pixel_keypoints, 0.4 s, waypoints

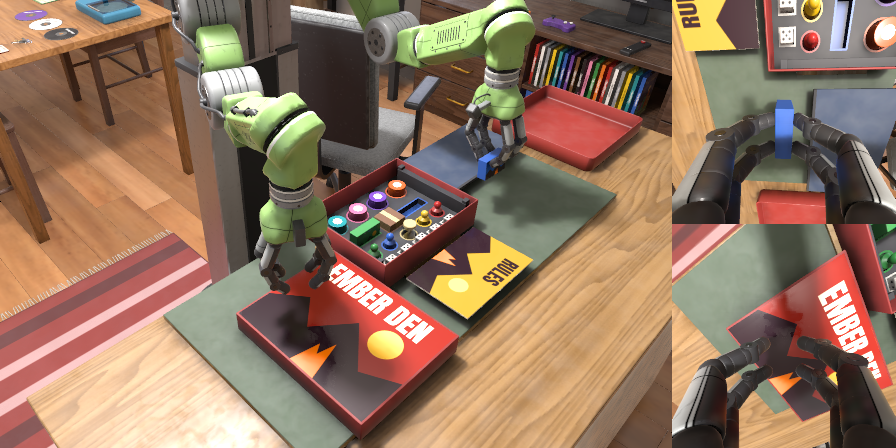R -59 78 884, 1 77 63, 97 -16 19, 29, tips 18 -23 147, 18 23 147, -18 22 147, -18 -22 146. L 308 -136 1136, 7 80 60, -66 -41 63, 15, tips 18 15 146, 18 -16 146, -18 -16 146, -18 15 146. Base. Camera 1546, 0 -78 -63

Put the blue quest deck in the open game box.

R456483500444579499478571500t500500500i500501500m500500500r500500500 L603314487600398480609402488t500493497i500510496m500509497r500492497 B500500500
